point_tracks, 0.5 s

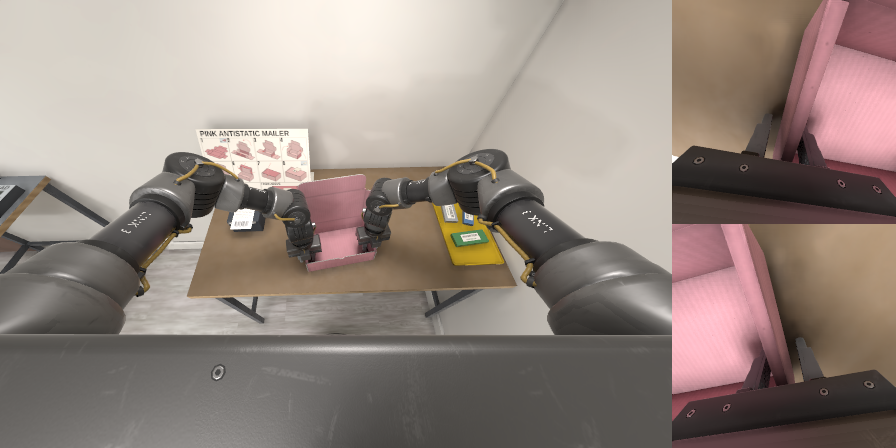R 128 86 851, 1 54 84, 98 -17 10, 33. L -106 124 827, 0 54 84, 98 -17 11, 33. Base. Head 0 57. Camera 780, 0 -54 -84
0: (372.9, 229.1, 0.750)
1: (361.8, 246.8, 0.848)
2: (375.4, 244.3, 0.854)
10: (302.2, 241.4, 0.726)
11: (313.3, 255.3, 0.830)
12: (299.0, 257.9, 0.824)
base: (0.000, 0.000, 0.000)
head: (0.001, 1.001)

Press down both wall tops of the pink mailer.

0: (376.0, 219.6, 0.699)
1: (363.8, 239.6, 0.797)
2: (378.3, 237.0, 0.802)
10: (299.9, 232.7, 0.674)
11: (312.1, 248.7, 0.778)
12: (296.8, 251.4, 0.772)
